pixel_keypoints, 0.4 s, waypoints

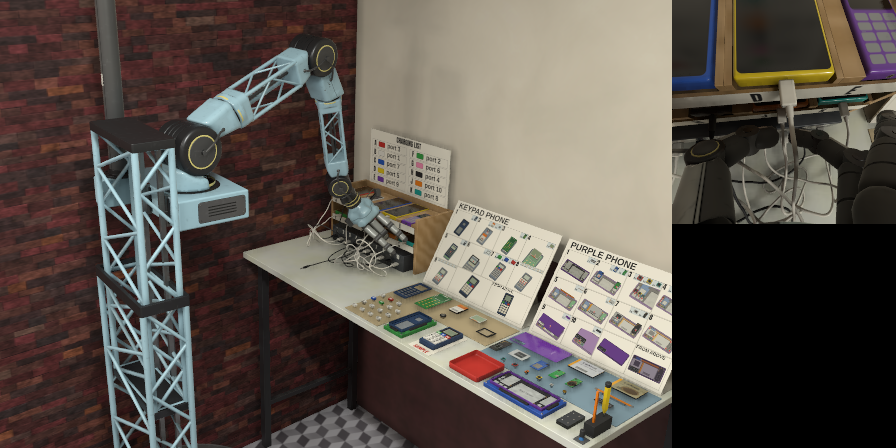R 157 45 2699, 54 66 52, 48 26 -84, 10, tips 0 -18 158, 30 120 161, 0 16 160, -30 118 163. Camera 1063, 1 -94 -34

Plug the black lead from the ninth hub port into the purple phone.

R524456483536488488545492483t500491500i500505495m500509500r500507494
